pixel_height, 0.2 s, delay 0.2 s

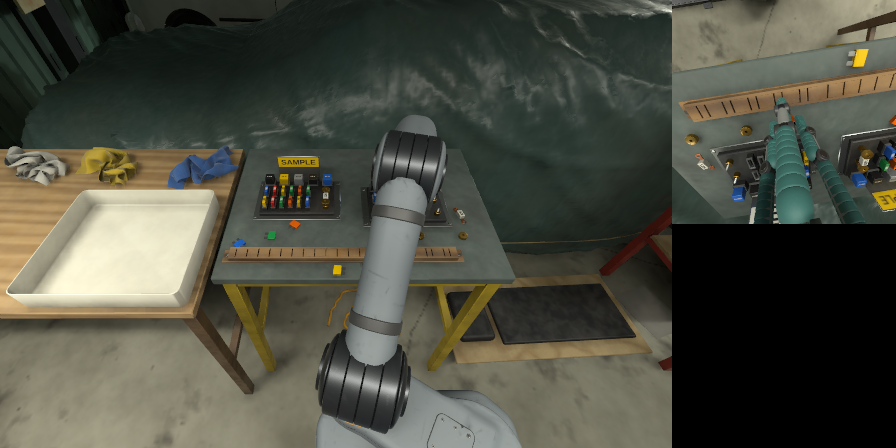R 159 676 548, 0 100 -1, -83 0 -57, 34. Base. Head 0 49. Camera 754, 0 75 66, 100 0 0

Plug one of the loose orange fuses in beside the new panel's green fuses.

R399220085501437501491 B500500500
